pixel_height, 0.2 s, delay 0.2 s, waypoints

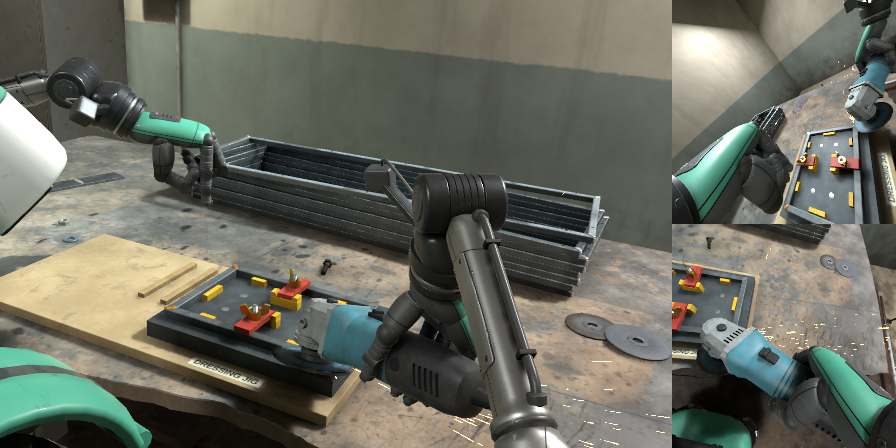R 76 373 554, -49 86 -11, 65 45 62, 26, tips 23 30 122, 18 78 124, 4 64 123, -12 64 120, -27 69 109. L -159 285 832, 34 94 5, -92 34 -18, 0, tips 21 -44 80, 18 -45 124, 6 -44 74, -10 -40 66, -23 -38 60. Base. Camera 500, 2 35 94, 100 -7 0

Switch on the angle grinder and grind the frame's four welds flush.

R385375131501501500485t501534484i500472493m500491496r500500500l500500500 L205196217500500500500t500500500i499499501m500501500r500500500l500500500 B500500500
